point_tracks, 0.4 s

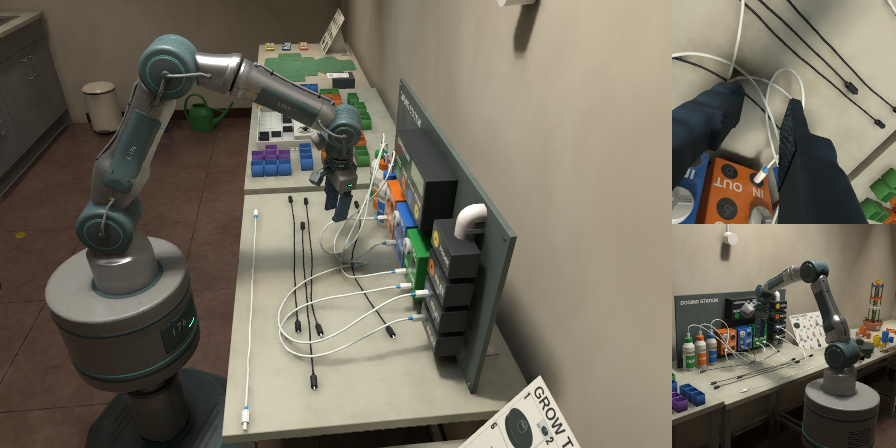R -10 -45 1253, -12 69 72, -44 -68 58, 34. Base. Camera 849, 1 -83 -56
0: (336.5, 169.9, 1.167)
1: (335.7, 212.6, 1.237)
2: (326.5, 198.7, 1.269)
base: (0.000, 0.000, 0.000)

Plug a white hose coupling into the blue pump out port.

0: (353.3, 196.6, 1.184)
1: (351.7, 237.1, 1.254)
2: (342.1, 222.9, 1.286)
